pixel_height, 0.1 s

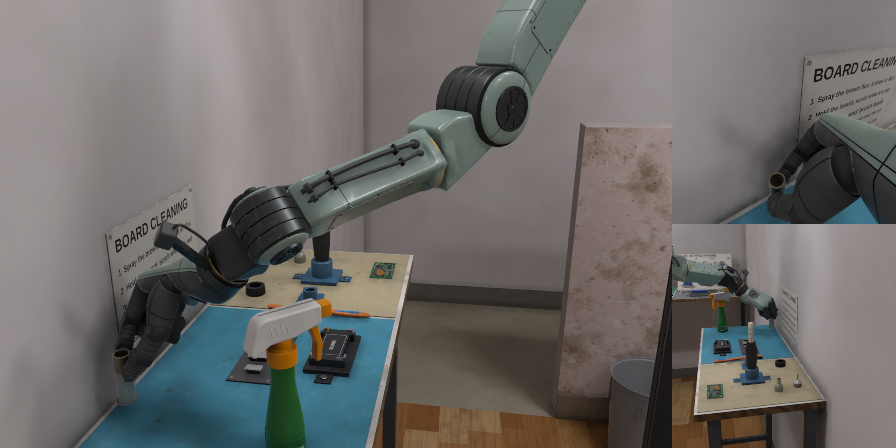R -263 382 675, -48 83 -29, -52 0 85, 6, tips 19 37 148, 21 73 150, 8 53 85, -14 49 75. Camera 457, 0 30 95, 100 2 0

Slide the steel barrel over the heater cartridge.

R143338091500504500494t501507498i501494498m500500496r500501497
